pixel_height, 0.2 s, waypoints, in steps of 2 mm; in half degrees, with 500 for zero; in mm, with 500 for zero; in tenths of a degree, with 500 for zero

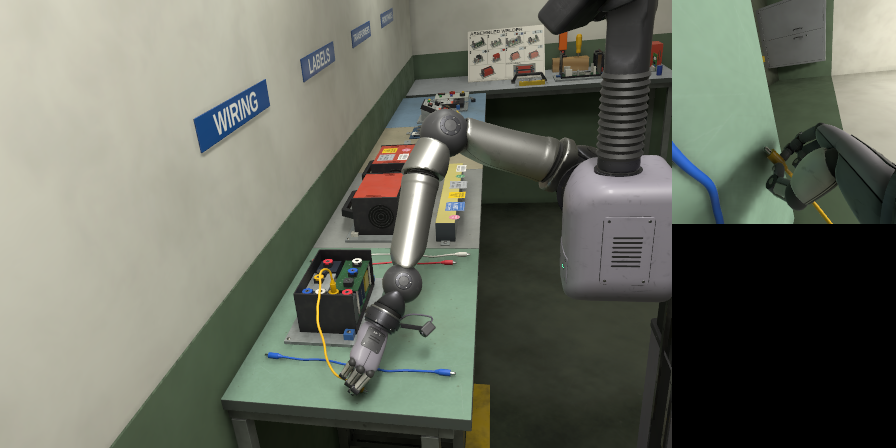R -53 659 792, -54 84 9, -24 -5 -97, 0, tips 15 29 90, 15 48 92, 6 37 56, -8 34 51. Base. Camera 1523, -5 40 91, 99 12 0

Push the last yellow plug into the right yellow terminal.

R350386432500500500499t502514492i503485490m500500498r500500498
